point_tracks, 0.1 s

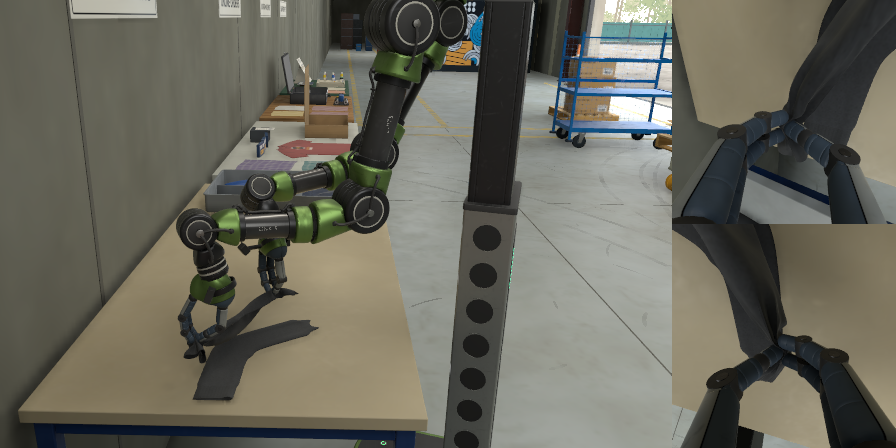R -154 155 1489, -2 94 33, -56 -28 78, 0, tips 0 -10 144, 12 2 146, -12 3 146. L -292 230 1261, -38 87 31, 92 37 10, 0, tips 0 9 144, 12 -4 146, -12 -5 147. Base. Camera 1556, 2 -95 -32
0: (271.4, 240.5, 1.449)
1: (274.1, 287.8, 1.481)
2: (270.2, 284.9, 1.496)
3: (0.000, -0.010, 0.144)
4: (0.012, 0.002, 0.146)
5: (-0.012, 0.003, 0.146)
10: (213.0, 285.4, 1.224)
11: (199.1, 335.7, 1.262)
12: (190.0, 332.3, 1.260)
13: (0.000, 0.009, 0.144)
14: (0.012, -0.004, 0.146)
15: (-0.012, -0.005, 0.147)
base: (0.000, 0.000, 0.000)

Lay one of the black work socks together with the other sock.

0: (273.7, 249.1, 1.453)
1: (276.3, 296.1, 1.484)
2: (272.3, 293.0, 1.500)
3: (0.000, 0.017, 0.128)
4: (0.012, -0.019, 0.134)
5: (-0.012, -0.017, 0.134)
10: (211.2, 293.5, 1.227)
11: (202.3, 344.5, 1.266)
12: (193.0, 341.9, 1.264)
13: (0.000, -0.018, 0.128)
14: (0.012, 0.018, 0.134)
15: (-0.012, 0.017, 0.134)
